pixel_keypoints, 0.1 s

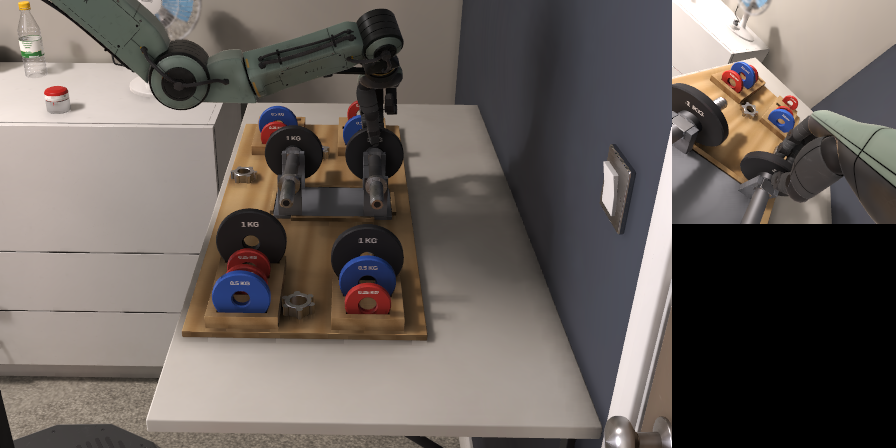R 75 -178 1590, 8 87 48, 2 -48 88, 12, tips 19 39 148, 31 71 150, 8 71 150, -14 52 68. Base. Camera 738, 1 -88 -48

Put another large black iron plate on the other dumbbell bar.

R533271498537364496537353499t500495500i500505500m500505500r500500501 B500500500
